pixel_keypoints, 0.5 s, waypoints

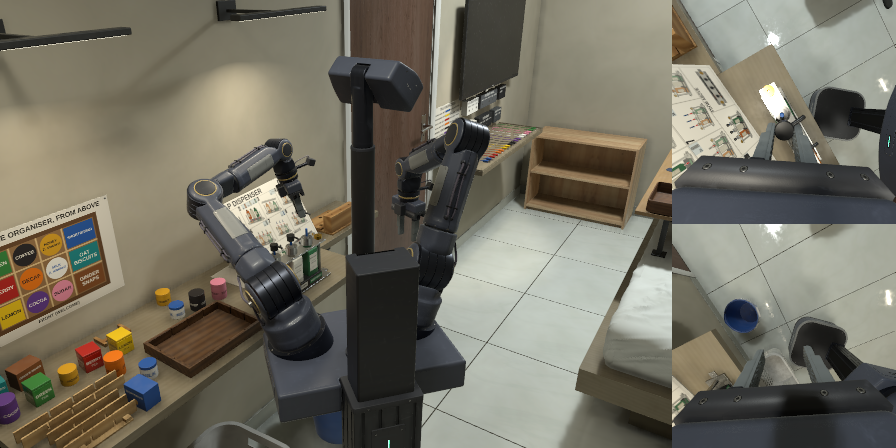R 229 32 1820, 2 91 41, 56 32 -76, 55. L -115 -39 1843, 27 84 47, 34 37 -86, 24. Base. Camera 982, -2 -91 -41

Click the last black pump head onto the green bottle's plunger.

R571461500 L457448514469497519468494507 B500500500
